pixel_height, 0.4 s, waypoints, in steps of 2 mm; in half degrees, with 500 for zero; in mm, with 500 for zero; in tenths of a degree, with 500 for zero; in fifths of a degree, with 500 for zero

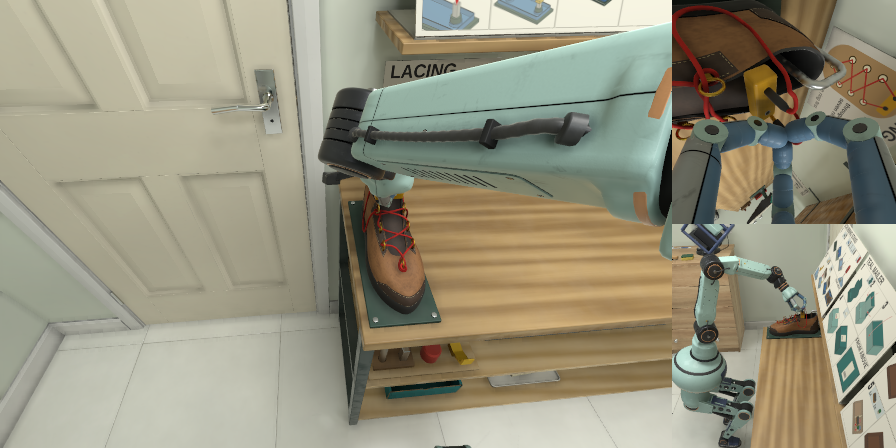R 115 329 439, 36 68 64, 32 -73 60, 1, tips 0 -5 130, 9 4 133, -9 4 134. Base. Head -5 46. Camera 1305, 0 72 70, 100 0 0

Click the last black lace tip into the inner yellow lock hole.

R398180484498501500499t500506496i487493490m513494489 B500500500 E499500
